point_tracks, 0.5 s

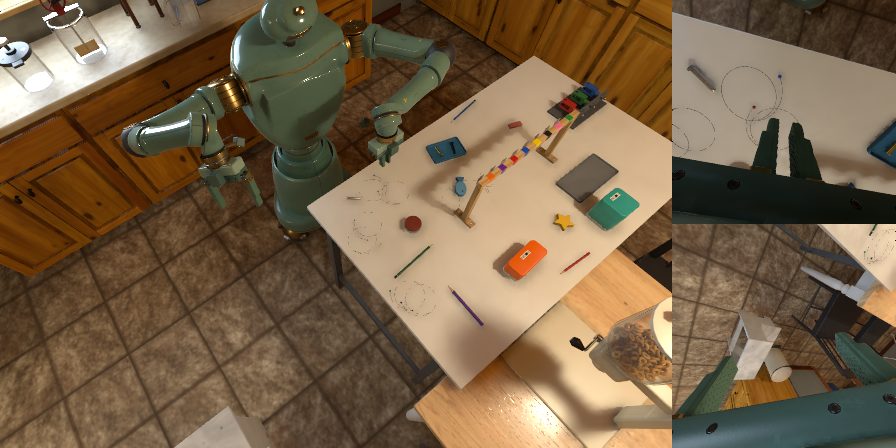R -255 -58 1004, 28 78 56, 91 -3 -42, 110. L 165 -213 1280, 9 47 88, 79 -57 23, 13. Base. Camera 1153, -6 -47 -88
0: (217.9, 161.8, 0.937)
1: (219.4, 202.5, 1.031)
2: (258.8, 199.8, 0.977)
10: (384.9, 136.0, 1.175)
11: (387.6, 157.5, 1.284)
12: (380.2, 162.6, 1.276)
base: (0.000, 0.000, 0.000)

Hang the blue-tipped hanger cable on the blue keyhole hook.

0: (218.1, 161.8, 0.937)
1: (219.6, 202.4, 1.031)
2: (259.0, 199.7, 0.977)
10: (384.2, 152.3, 1.243)
11: (385.3, 170.6, 1.355)
12: (379.4, 176.4, 1.344)
